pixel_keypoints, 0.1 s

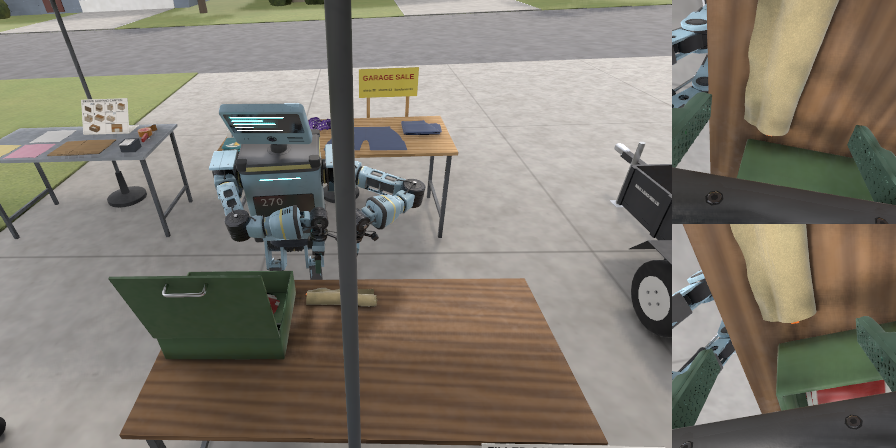R -68 151 1667, -2 82 57, -3 57 -82, 108. L 50 154 1656, -16 81 57, -5 57 -82, 108. Base. Camera 1265, -5 -83 -56

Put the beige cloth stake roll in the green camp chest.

R483526509483546509481577510 L517529509511578510512548509
